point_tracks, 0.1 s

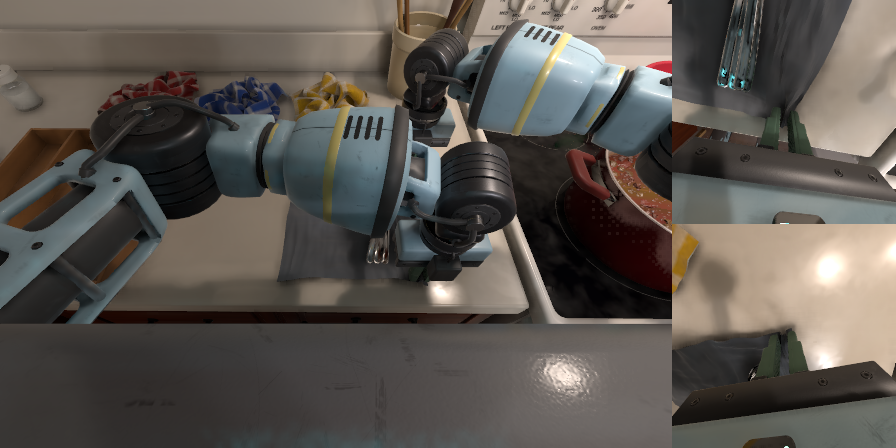R 142 -116 589, 0 54 84, 100 0 0, 12. L 136 79 464, 0 54 84, 100 0 0, 12. Base. Head 0 57. Camera 1360, 0 -54 -84
0: (419.5, 115.4, 0.488)
1: (397.1, 165.8, 0.589)
2: (412.9, 165.8, 0.589)
10: (443.5, 233.8, 0.364)
11: (429.9, 272.3, 0.464)
12: (409.8, 272.2, 0.464)
base: (0.000, 0.000, 0.000)
head: (0.000, 1.001)

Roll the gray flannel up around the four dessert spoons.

0: (417.4, 116.0, 0.491)
1: (396.2, 166.5, 0.591)
2: (410.5, 166.4, 0.591)
10: (441.0, 234.5, 0.365)
11: (427.2, 272.7, 0.466)
12: (408.9, 272.7, 0.466)
